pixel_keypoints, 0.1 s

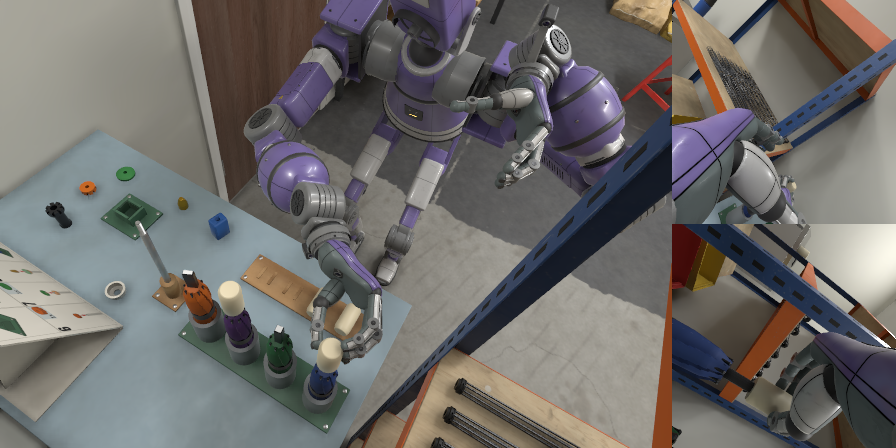R -4 159 545, -36 75 -56, 93 33 -16, 26, tips 15 27 124, 22 67 125, 5 68 125, -12 63 122. L 197 -117 561, -89 38 -25, -45 -81 38, 96, tips 15 12 123, 21 -106 124, 4 -106 125, -13 -107 122. Camera 801, 10 -55 -83

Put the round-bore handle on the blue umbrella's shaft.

R525571507485675505507688510t501511497i499493498m500496498r500500500 L712327500
